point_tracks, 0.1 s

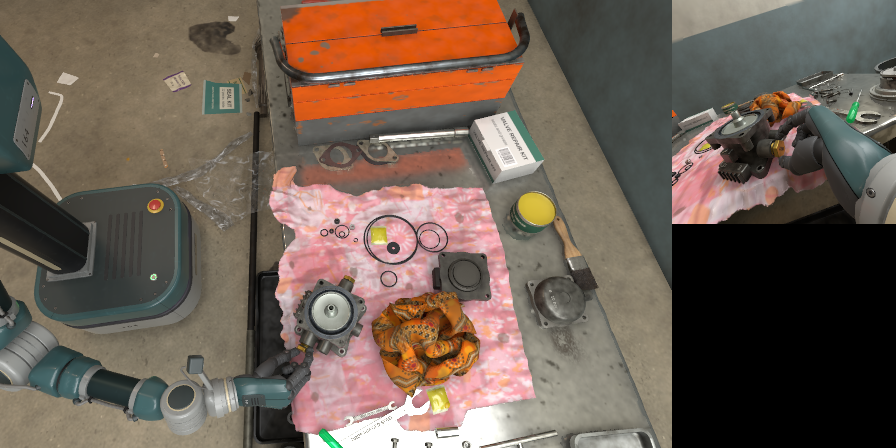R -68 249 795, 54 -45 71, 84 32 -43, 7, tips 3 32 124, 25 63 125, 7 44 75, -10 41 67, -21 40 60. Camera 862, 2 -41 -91
0: (258.3, 398.8, 0.709)
1: (294.3, 348.7, 0.801)
2: (305.5, 355.0, 0.789)
3: (0.003, 0.032, 0.124)
4: (0.025, 0.063, 0.125)
5: (0.007, 0.044, 0.075)
6: (-0.010, 0.041, 0.067)
7: (-0.021, 0.040, 0.060)

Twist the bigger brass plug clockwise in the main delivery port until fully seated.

0: (258.6, 398.3, 0.710)
1: (295.9, 349.0, 0.800)
2: (304.3, 353.7, 0.791)
3: (0.014, 0.034, 0.123)
4: (0.017, 0.061, 0.124)
5: (0.007, 0.044, 0.076)
7: (-0.022, 0.041, 0.059)
